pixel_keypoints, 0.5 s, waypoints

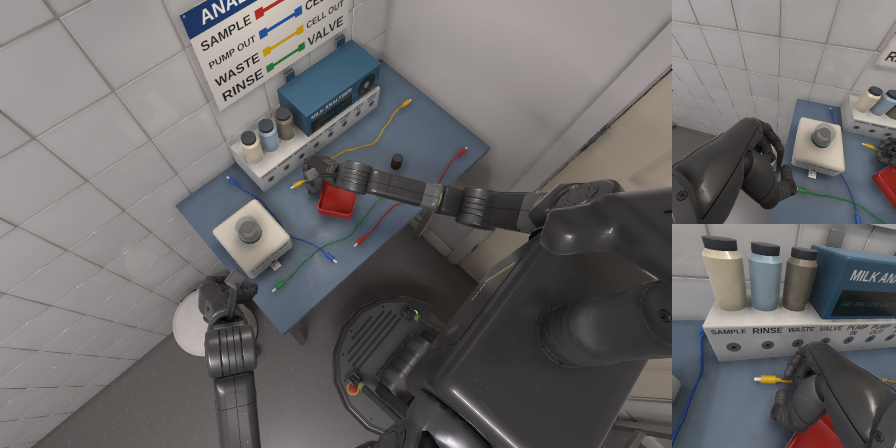R -84 -117 1070, -47 44 76, -24 -90 37, 10, tips 18 29 107, 18 64 107, 6 44 75, -10 40 66, -22 39 60. L -194 117 770, 30 -18 94, 94 21 -26, 9, tips 17 -30 106, 18 -64 108, 6 -44 75, -10 -40 67, -22 -39 60. Base. Camera 958, 1 -38 -93

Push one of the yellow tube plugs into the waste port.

R489384482474435479469426475t500500500i500500500m500501500r499500500l500500500 L368617500410586501399581499t500501500i499499500m500500500r500500500l501500499 B500500500
